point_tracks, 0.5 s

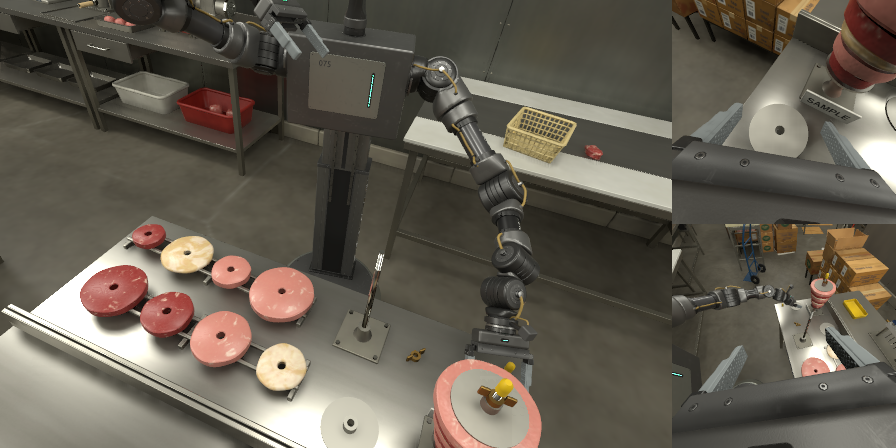R -56 -364 785, 61 79 5, -44 39 -81, 110. L 350 359 813, -14 98 -15, -99 -13 2, 110. Base. Camera 841, 9 -75 -66
0: (273.2, 3.5, 0.779)
1: (322.9, 49.6, 0.838)
2: (292.1, 50.8, 0.733)
10: (499.3, 331.4, 0.831)
11: (465.8, 383.5, 0.815)
12: (525.2, 391.9, 0.812)
base: (0.000, 0.000, 0.000)

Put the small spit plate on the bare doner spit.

0: (273.3, 3.4, 0.779)
1: (323.0, 49.6, 0.838)
2: (292.1, 50.7, 0.733)
10: (493.0, 341.2, 0.858)
11: (460.4, 391.8, 0.841)
12: (518.0, 400.0, 0.838)
